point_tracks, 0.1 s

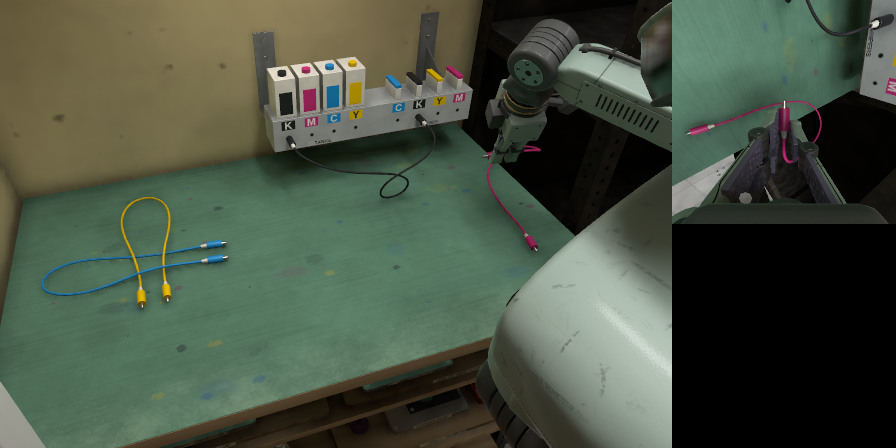R 291 -130 924, 8 37 92, -7 -92 38, 12. Base. Camera 628, 0 -77 -63
0: (518.8, 109.2, 0.813)
1: (503.8, 156.5, 0.918)
2: (500.3, 140.7, 0.930)
base: (0.000, 0.000, 0.000)

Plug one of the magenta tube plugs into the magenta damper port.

0: (515.6, 98.5, 0.828)
1: (498.4, 145.2, 0.934)
2: (499.9, 135.6, 0.941)
